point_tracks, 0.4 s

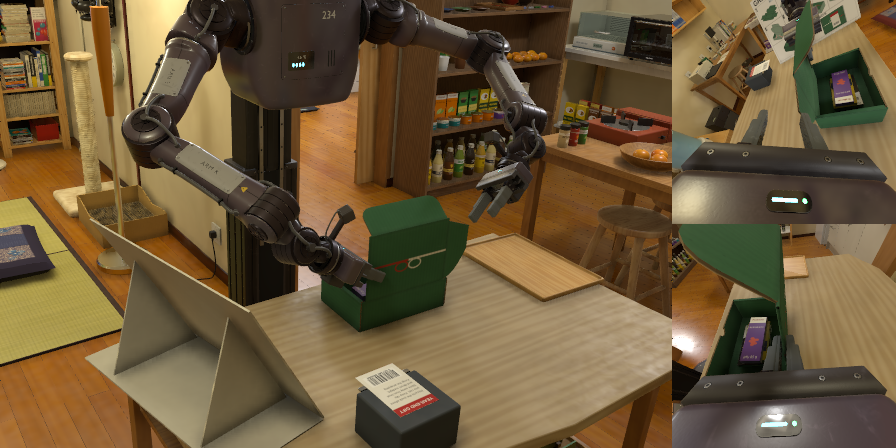R 77 97 1320, 70 29 65, 56 35 -75, 6. L 304 -23 1406, -55 68 -48, -50 19 84, 46. Base. Camera 1494, 3 -92 -40
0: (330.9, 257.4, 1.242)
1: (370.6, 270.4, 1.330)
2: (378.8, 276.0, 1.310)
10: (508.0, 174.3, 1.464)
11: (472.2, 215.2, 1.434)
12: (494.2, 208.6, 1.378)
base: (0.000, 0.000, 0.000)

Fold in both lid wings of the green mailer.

0: (330.7, 257.3, 1.242)
1: (370.8, 270.6, 1.329)
2: (378.4, 275.8, 1.311)
10: (522.1, 196.4, 1.442)
11: (477.7, 232.9, 1.427)
12: (501.5, 236.9, 1.373)
